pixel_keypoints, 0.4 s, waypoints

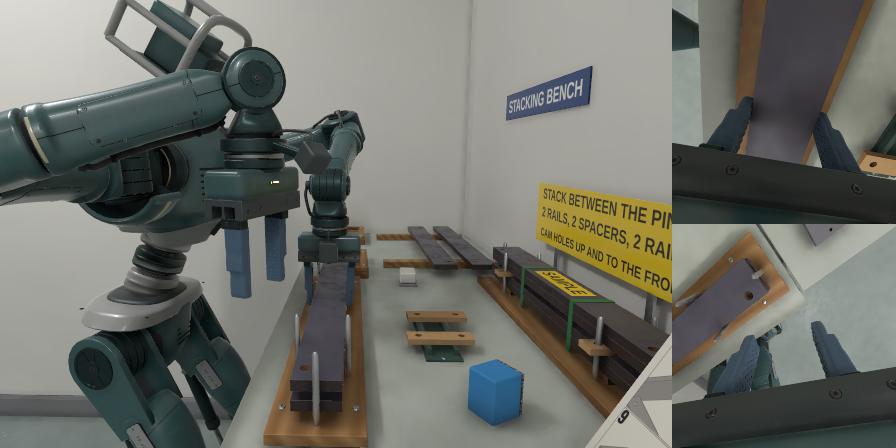R -85 60 488, 1 99 17, -42 16 -89, 56. L -11 137 815, 0 99 17, 100 1 -4, 62. Base. Camera 335, -1 -99 -16

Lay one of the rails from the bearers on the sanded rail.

R418417501441566500402593500 L493521502512616502474615502 B500500500
